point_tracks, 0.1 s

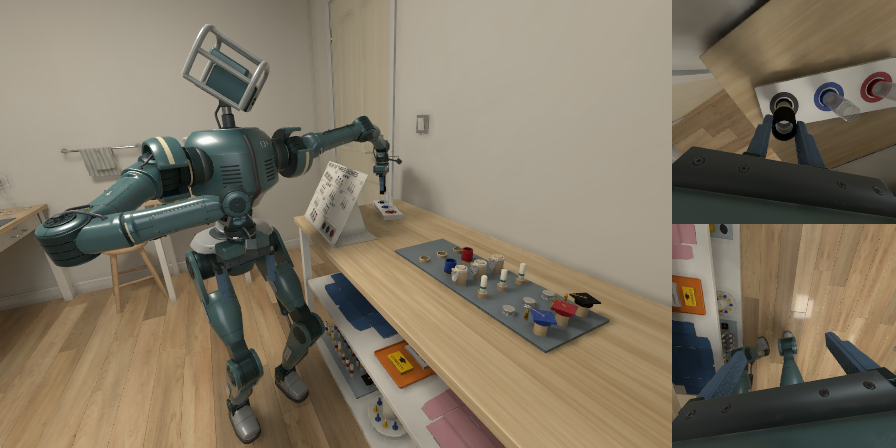R -205 146 719, 5 94 34, -73 27 -63, 110. L 244 -191 1581, 6 94 34, -35 34 -87, 31. Base. Camera 484, -5 -94 -34
0: (241.1, 238.1, 0.678)
1: (272.2, 274.2, 0.760)
2: (222.5, 296.0, 0.678)
10: (381.4, 163.4, 1.540)
11: (380.6, 187.6, 1.558)
12: (382.8, 185.4, 1.603)
base: (0.000, 0.000, 0.000)

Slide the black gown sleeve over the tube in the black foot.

0: (241.0, 238.1, 0.678)
1: (272.2, 274.2, 0.760)
2: (222.5, 296.0, 0.678)
10: (382.0, 167.5, 1.547)
11: (380.8, 191.5, 1.566)
12: (382.9, 189.2, 1.610)
